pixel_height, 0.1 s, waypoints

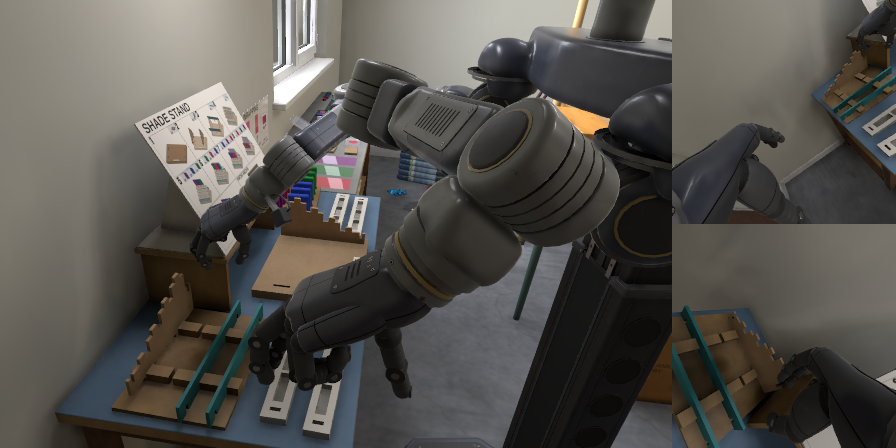R -193 465 703, -9 98 20, -96 -4 -29, 42, tips 15 18 124, 23 75 125, 6 75 125, -10 40 66, -21 39 59. L 13 298 276, 0 100 0, 99 0 -17, 96, tips 15 12 123, 23 -106 124, 6 -106 125, -10 -41 66, -21 -39 60. Base. Camera 644, 2 47 88, 100 -5 0

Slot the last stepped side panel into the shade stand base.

R211265174500510501499t500500500i499499500m499500500r500500500l500500500 L334373347499500500500t500500500i499500500m500500500r500500500l500501500 B500500500
